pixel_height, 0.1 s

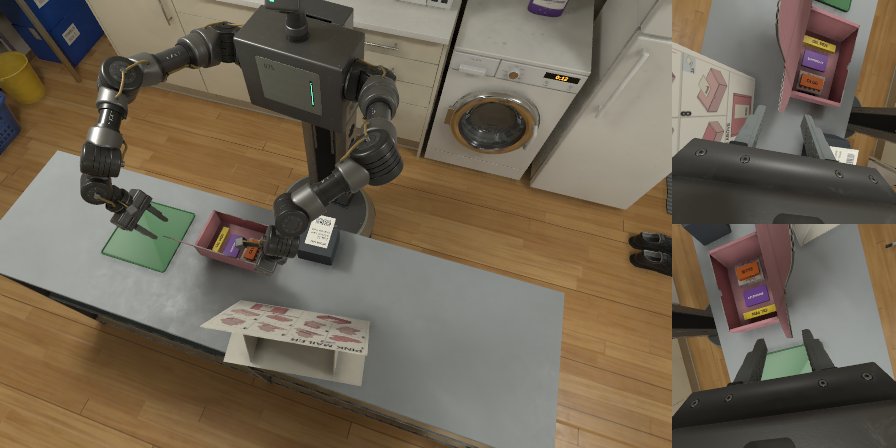R -553 1044 556, 41 91 -10, -35 6 -93, 50. L -229 1041 447, -39 90 17, 29 -5 96, 50. Base. Camera 1261, -2 88 47, 100 2 0

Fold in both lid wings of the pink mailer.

R155228218499495500500 L262259219500500500500 B500500500
